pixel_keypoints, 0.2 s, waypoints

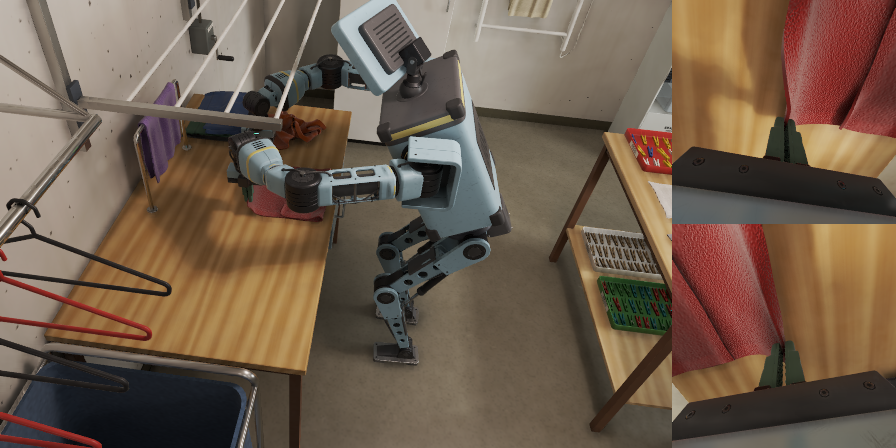R -272 -249 1908, -3 73 68, -99 -11 8, 6. L -287 -87 1739, -3 73 68, 99 10 -7, 3. Base. Camera 1994, 6 -72 -69

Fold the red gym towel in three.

R426346493433390493423388493 L414408492418453493414452492 B500500500
